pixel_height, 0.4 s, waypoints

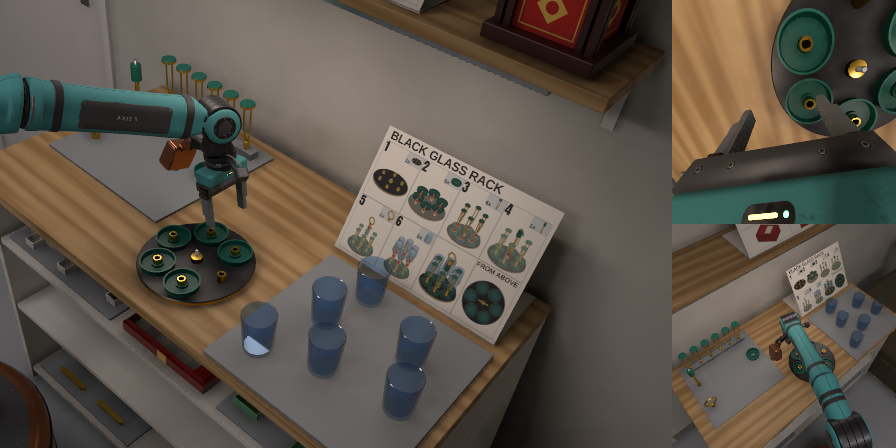R -136 995 1229, 11 99 -9, -63 0 -78, 86. Base. Camera 1064, 7 63 77, 99 -11 0

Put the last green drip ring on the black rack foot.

R212166069509527509504 B500500500
